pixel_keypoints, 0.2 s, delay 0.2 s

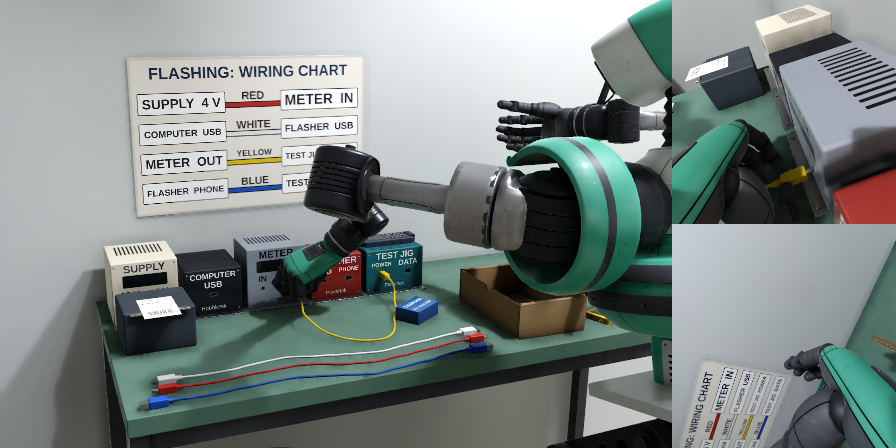R 305 -198 1391, -95 -17 24, 22 16 96, 96, tips 15 -12 123, 21 106 124, 4 106 125, -13 107 122, -28 104 102. L -80 139 1482, -19 81 56, 91 -7 41, 2, tips 18 -34 107, 18 -57 109, 7 -45 62, -10 -43 56, -22 -42 51. Base. Camera 527, 0 -97 -25

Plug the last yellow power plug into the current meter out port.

R734350500666321500666349500 L468530502461602501454603503t502482490i504517489m500500499r500501500l500500500 B500500500
